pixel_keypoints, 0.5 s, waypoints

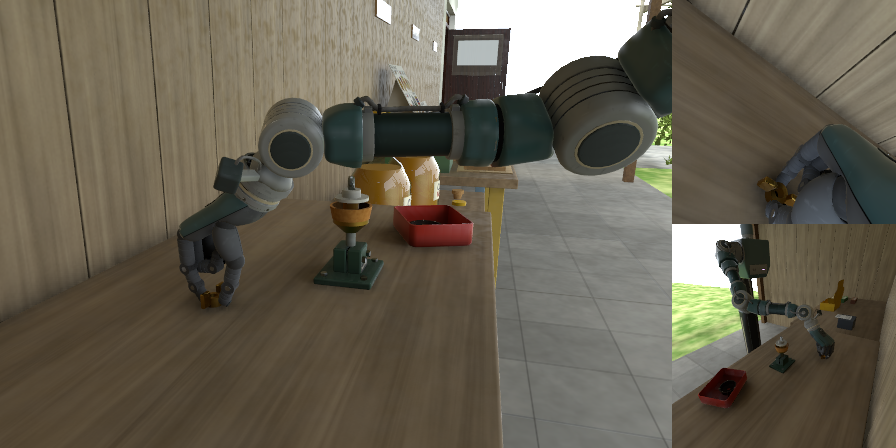R -151 85 648, -1 96 28, -93 -11 35, 6, tips 15 31 124, 16 61 125, 6 43 70, -10 40 62, -21 40 56. Camera 269, 1 -96 -26

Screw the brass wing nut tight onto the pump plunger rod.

R373437494385582496371578493t502513496i502490497m500500495r500501495l500500496
